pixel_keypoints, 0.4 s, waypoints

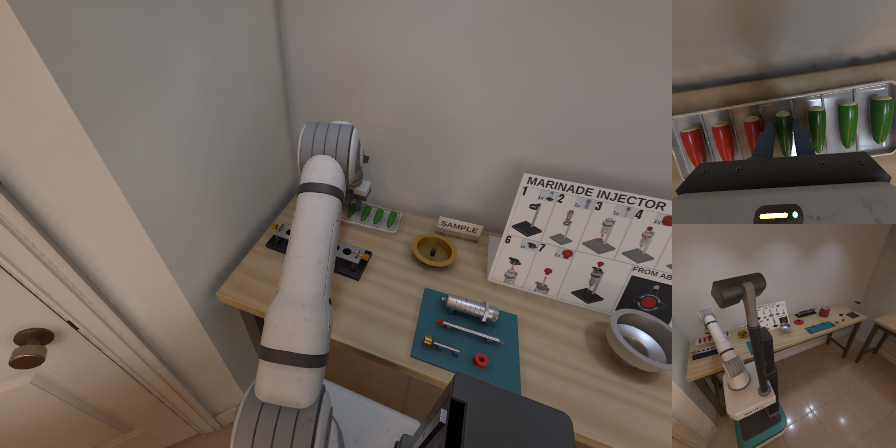R 61 -61 1043, 9 59 80, 91 29 -31, 25. Base. Head -67 43. Camera 693, 0 -73 -68

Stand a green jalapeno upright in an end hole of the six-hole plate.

R515436500512470499521474502 B500500500
